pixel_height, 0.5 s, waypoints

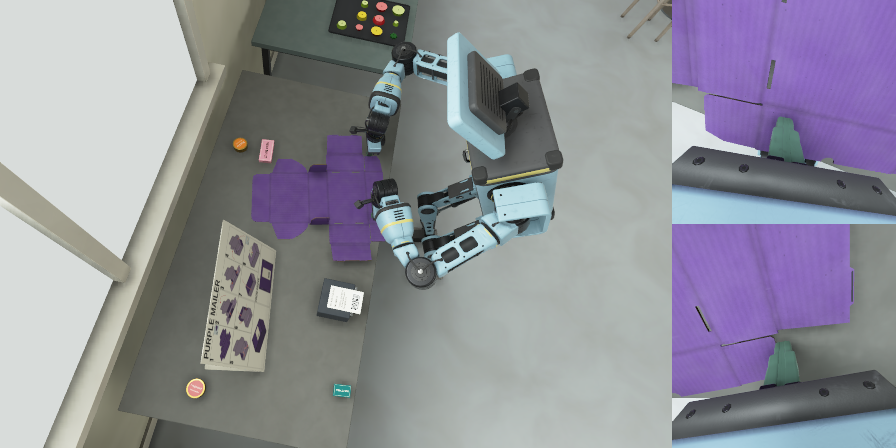R 271 1452 936, 0 100 0, -5 0 100, 0. L 281 1450 657, 0 100 0, -5 0 100, 0. Base. Camera 1464, 8 92 39, 100 -9 0

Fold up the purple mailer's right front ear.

R369151032500500500501 L373215010500500499501 B500500500
